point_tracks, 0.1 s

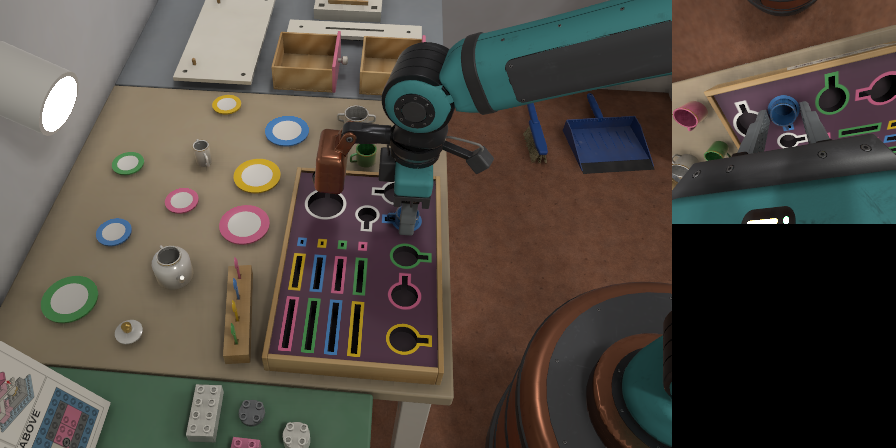R 103 -16 906, 0 64 77, -9 76 -64, 44. Camera 731, 0 -64 -77
0: (414.0, 151.7, 0.814)
1: (406.5, 195.9, 0.927)
2: (405.7, 228.9, 0.886)

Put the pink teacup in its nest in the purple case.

0: (414.2, 150.0, 0.814)
1: (406.6, 194.5, 0.926)
2: (405.7, 227.5, 0.885)
